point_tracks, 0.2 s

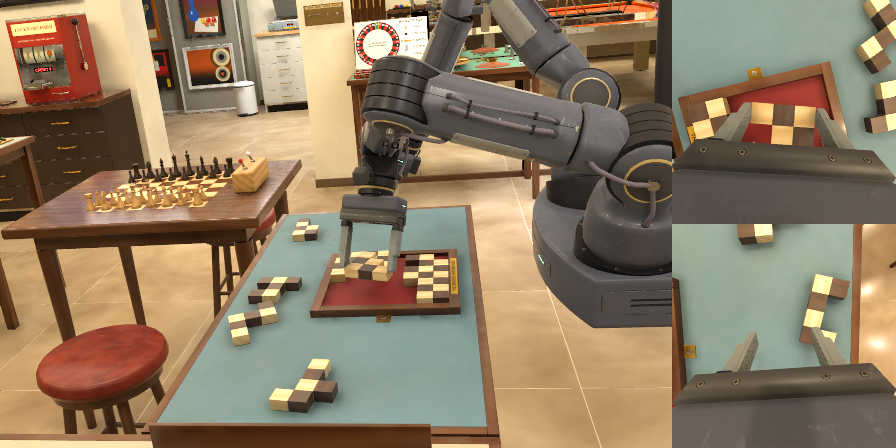R 115 -61 1574, -31 89 34, 8 -34 94, 69. L 57 70 1220, -12 99 -8, -89 -7 46, 82. Base. Camera 550, -10 -94 -33
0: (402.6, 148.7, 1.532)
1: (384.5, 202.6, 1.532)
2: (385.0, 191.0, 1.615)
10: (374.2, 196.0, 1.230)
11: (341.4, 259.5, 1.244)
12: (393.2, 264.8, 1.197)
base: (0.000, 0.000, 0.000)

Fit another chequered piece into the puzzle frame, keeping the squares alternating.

0: (403.3, 147.7, 1.564)
1: (382.1, 199.3, 1.576)
2: (391.2, 187.8, 1.655)
10: (363.7, 193.3, 1.275)
11: (339.3, 257.6, 1.271)
12: (388.4, 257.0, 1.249)
